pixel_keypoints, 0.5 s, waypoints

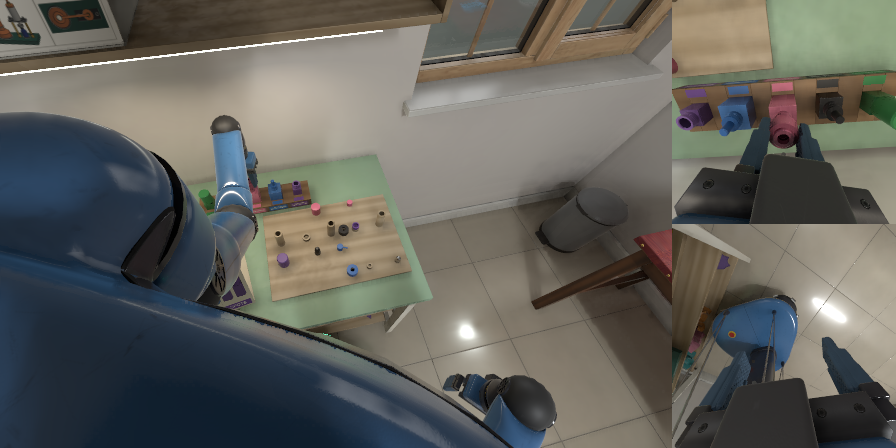R 304 398 647, 0 51 86, 82 49 -29, 94. L -297 -142 967, 0 51 86, -100 -4 3, 35. Base. Head 30 59. Camera 891, 0 -51 -86

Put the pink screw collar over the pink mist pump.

R657762499609735500656785501 L402403513407439511419440512 B500500500 E497500
